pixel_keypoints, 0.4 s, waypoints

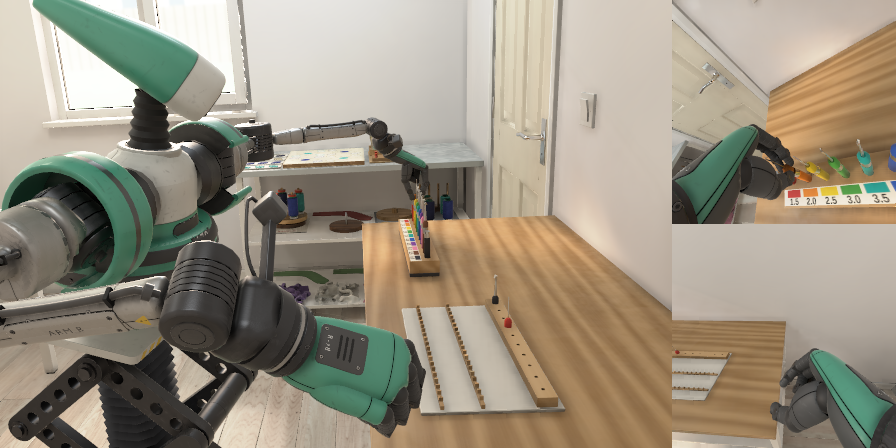R 44 159 565, 20 59 78, 96 3 -27, 13, tips 15 27 124, 15 67 126, 6 44 74, -10 41 66, -21 39 60. L 220 -80 1655, 6 96 27, -95 14 -29, 3, tips 15 -38 124, 23 -57 125, 6 -56 125, -10 -43 56, -22 -41 51. Base. Camera 522, -5 -96 -28

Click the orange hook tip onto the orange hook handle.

R526661502526742503566749501t500500500i499500500m500500500r500500500l500500500 L569397500574460503578458501t501484494i499509496m500507497r500500500l500500500 B500500500
